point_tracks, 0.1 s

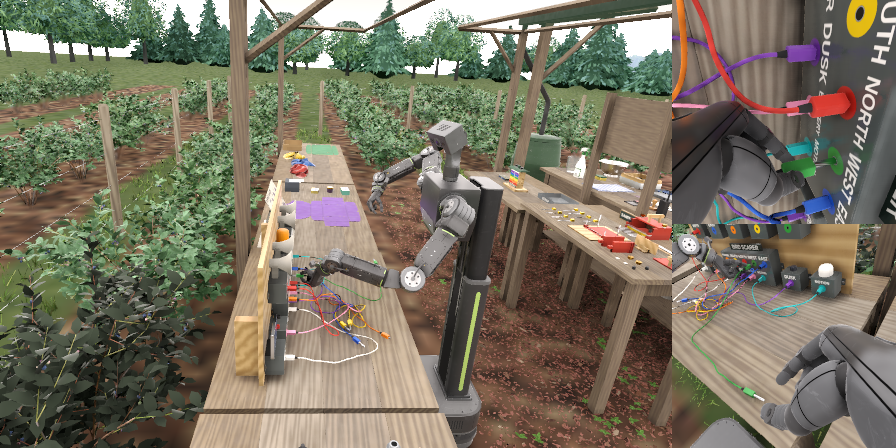R 218 -65 2247, 36 86 -36, -91 25 -32, 11, tips 13 22 104, 13 56 105, 6 36 63, -8 34 56, -18 33 50. L -137 212 1776, -72 -13 68, 0 -98 -19, 2, tips 14 -29 104, 13 -49 105, 6 -38 53, -9 -36 47, -18 -35 43. Base. Camera 1739, 5 -93 -35
0: (368.2, 191.0, 2.290)
1: (379.9, 209.6, 2.252)
2: (374.6, 211.1, 2.242)
3: (0.013, 0.022, 0.104)
4: (0.013, 0.056, 0.105)
5: (0.006, 0.036, 0.063)
6: (-0.008, 0.034, 0.056)
7: (-0.018, 0.033, 0.050)
10: (321.9, 281.4, 1.694)
11: (301.3, 272.5, 1.774)
12: (301.4, 277.5, 1.778)
13: (0.014, -0.029, 0.104)
14: (0.013, -0.049, 0.105)
15: (0.006, -0.038, 0.053)
16: (-0.009, -0.036, 0.047)
17: (-0.018, -0.035, 0.043)
base: (0.000, 0.000, 0.000)

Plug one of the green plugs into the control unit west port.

0: (368.2, 191.0, 2.290)
1: (379.9, 209.7, 2.252)
2: (374.6, 211.1, 2.242)
4: (0.013, 0.057, 0.105)
7: (-0.017, 0.033, 0.050)
10: (321.3, 281.5, 1.695)
11: (300.7, 272.7, 1.775)
12: (300.8, 277.4, 1.778)
13: (0.017, -0.048, 0.096)
14: (0.017, -0.030, 0.096)
16: (-0.009, -0.035, 0.047)
17: (-0.018, -0.034, 0.043)
